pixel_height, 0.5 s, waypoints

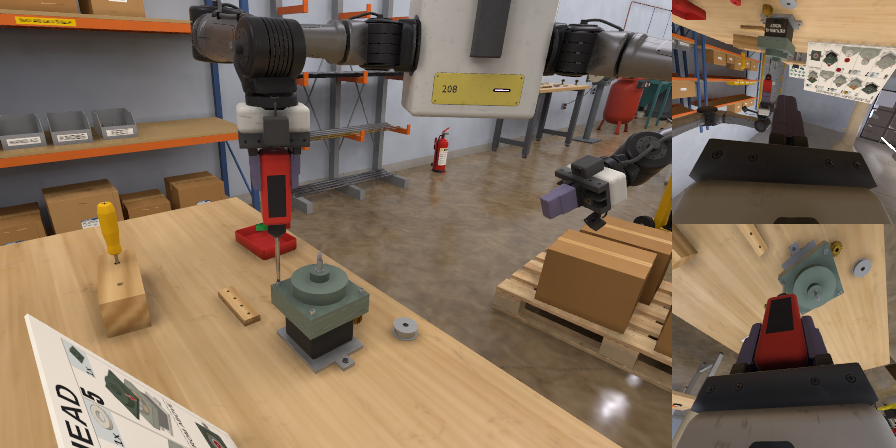R -85 176 557, 0 100 -1, 97 1 25, 42. L 371 237 629, -88 43 -22, 24 0 -97, 0. Base. Camera 467, 1 41 91, 100 -2 0

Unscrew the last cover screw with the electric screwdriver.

R271168304500500500490 L550205230500500500501 B500500500
